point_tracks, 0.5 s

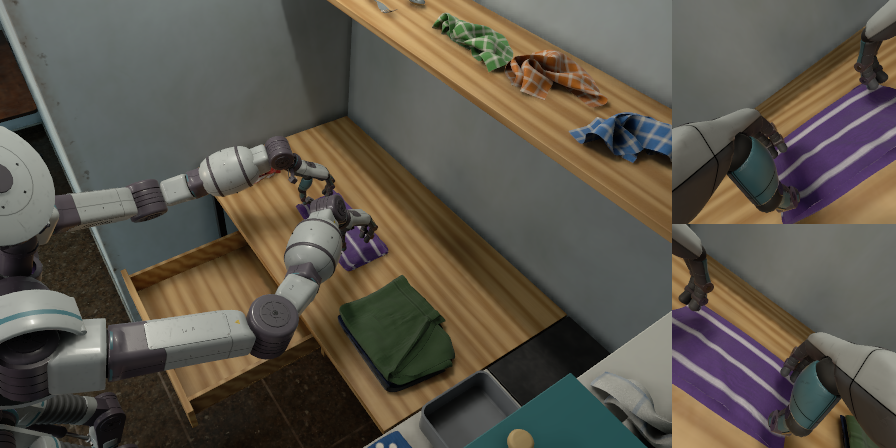R 58 54 1802, 0 69 72, 81 -42 41, 61, tips 21 17 153, 30 99 154, 6 99 155. L -70 -96 1941, -1 69 72, -89 33 -33, 62, tips 21 -17 153, 30 -99 154, 6 -99 154. Base. Camera 2212, 2 -70 -71
0: (353.9, 213.7, 1.716)
1: (342.8, 245.1, 1.785)
2: (362.7, 234.3, 1.819)
3: (0.021, 0.017, 0.153)
4: (0.030, 0.099, 0.154)
5: (0.006, 0.099, 0.155)
10: (314.4, 169.5, 1.855)
11: (304.6, 199.3, 1.928)
12: (325.5, 192.0, 1.955)
13: (0.021, -0.017, 0.153)
14: (0.030, -0.099, 0.154)
15: (0.006, -0.099, 0.154)
base: (0.000, 0.000, 0.000)

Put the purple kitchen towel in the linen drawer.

0: (355.3, 222.1, 1.747)
1: (343.5, 252.7, 1.815)
2: (363.2, 242.5, 1.849)
3: (0.022, 0.017, 0.153)
4: (0.030, 0.098, 0.154)
5: (0.006, 0.098, 0.155)
10: (316.7, 178.1, 1.888)
11: (306.4, 207.0, 1.960)
12: (326.9, 199.9, 1.988)
13: (0.022, -0.017, 0.153)
